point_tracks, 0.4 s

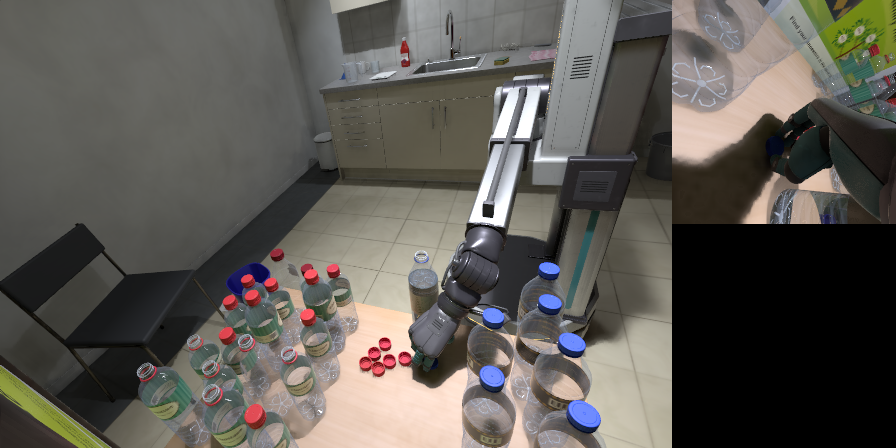R 210 302 713, 4 72 69, -76 47 -45, 23, tips 14 28 122, 24 68 123, 6 63 122, -8 29 70, -17 31 61. Camera 1409, -20 -82 -54
0: (438.5, 331.1, 0.630)
1: (434.2, 351.0, 0.722)
2: (422.4, 363.5, 0.703)
3: (0.014, 0.028, 0.122)
4: (0.024, 0.068, 0.123)
5: (0.006, 0.063, 0.122)
6: (-0.008, 0.029, 0.070)
7: (-0.017, 0.031, 0.061)

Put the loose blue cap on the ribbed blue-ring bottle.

0: (439.8, 329.0, 0.618)
1: (432.1, 351.1, 0.708)
2: (424.8, 359.7, 0.694)
3: (0.016, 0.034, 0.121)
4: (0.024, 0.062, 0.122)
5: (0.006, 0.061, 0.122)
6: (-0.008, 0.029, 0.066)
7: (-0.016, 0.031, 0.060)
